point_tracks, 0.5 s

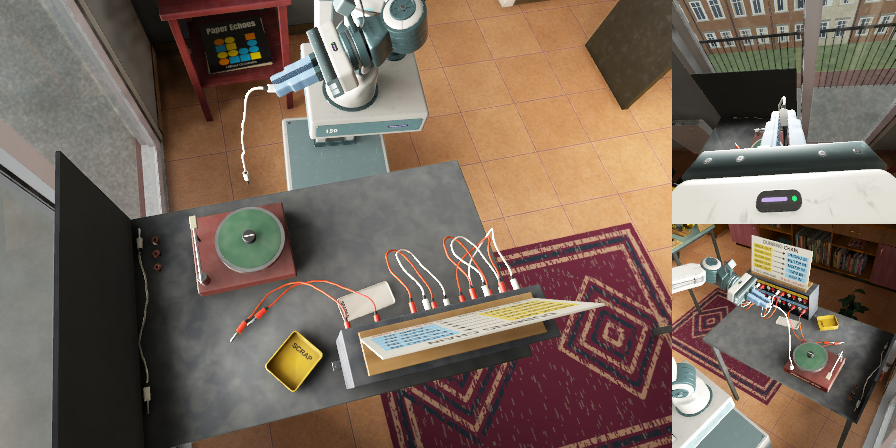R -93 -235 713, -91 38 16, -31 -89 35, 10. Camera 1020, 5 -38 -93
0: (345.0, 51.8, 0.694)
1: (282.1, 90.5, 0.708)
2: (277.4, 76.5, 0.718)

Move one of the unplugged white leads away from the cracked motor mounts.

0: (395.4, 93.5, 0.755)
1: (335.8, 123.9, 0.788)
2: (333.8, 114.9, 0.796)
